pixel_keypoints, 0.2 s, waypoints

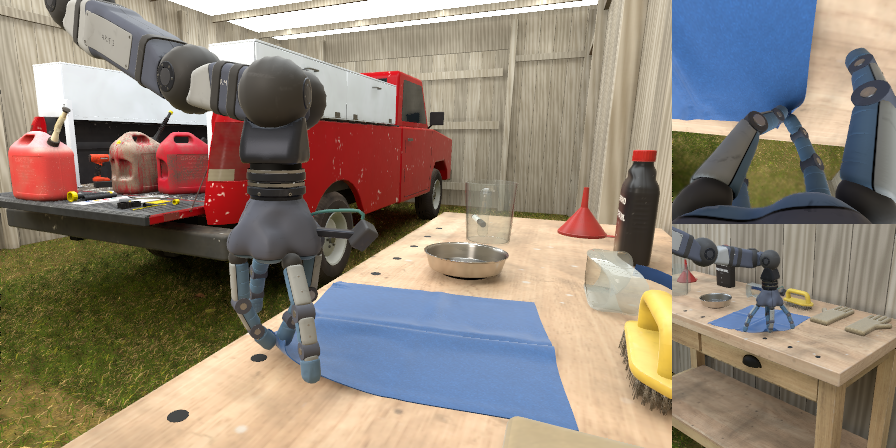R -63 118 483, -1 98 19, -90 7 -44, 0, tips 0 -5 149, 89 0 145, 0 11 149, -90 0 145. Base. Camera 347, 1 -98 -19

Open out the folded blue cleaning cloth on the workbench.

R441499499461653510423664489t500484498i520500488m500509498r477500485 B500500500
